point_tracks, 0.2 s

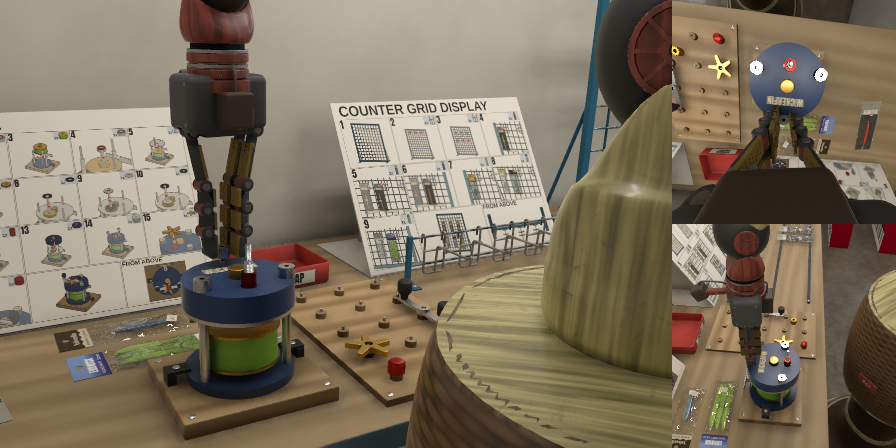R -127 15 753, -3 96 27, -80 14 -58, 15. Camera 385, 2 -96 -28
0: (218.3, 129.2, 0.720)
1: (234.6, 234.5, 0.763)
2: (206.4, 239.4, 0.743)

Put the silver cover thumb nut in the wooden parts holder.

0: (223.9, 111.7, 0.718)
1: (238.6, 219.3, 0.757)
2: (213.4, 221.8, 0.745)
